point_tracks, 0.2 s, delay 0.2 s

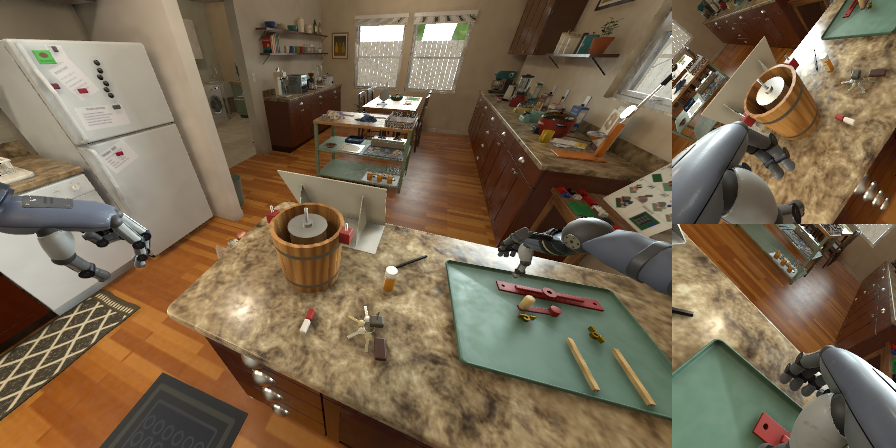R 506 114 654, -1 79 61, 15 -60 78, 66, tips 15 6 124, 21 87 125, 4 87 125, -12 87 121, -27 87 110. L -343 66 356, 0 79 61, -70 44 -56, 30, tips 15 -24 124, 24 -69 125, 6 -69 125, -10 -40 66, -21 -39 59. Base. Camera 1513, 0 -79 -61
0: (530.6, 230.2, 0.580)
1: (515.4, 273.3, 0.620)
2: (502.0, 251.6, 0.687)
3: (0.015, 0.006, 0.124)
4: (0.021, 0.087, 0.125)
5: (0.004, 0.087, 0.125)
6: (-0.012, 0.087, 0.121)
7: (-0.027, 0.087, 0.110)
10: (62.8, 199.9, 0.282)
11: (98.7, 273.2, 0.342)
12: (137.7, 256.4, 0.370)
13: (0.015, -0.024, 0.124)
14: (0.024, -0.069, 0.125)
15: (0.006, -0.069, 0.125)
16: (-0.010, -0.040, 0.066)
17: (-0.021, -0.039, 0.059)
base: (0.000, 0.000, 0.000)

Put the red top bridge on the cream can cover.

0: (565.6, 245.3, 0.592)
1: (547.3, 286.5, 0.632)
2: (533.8, 264.3, 0.698)
5: (0.004, 0.086, 0.125)
7: (-0.028, 0.090, 0.109)
10: (62.9, 199.9, 0.282)
11: (99.0, 273.1, 0.342)
12: (137.5, 256.4, 0.370)
13: (0.015, -0.025, 0.124)
15: (0.005, -0.068, 0.124)
16: (-0.010, -0.040, 0.067)
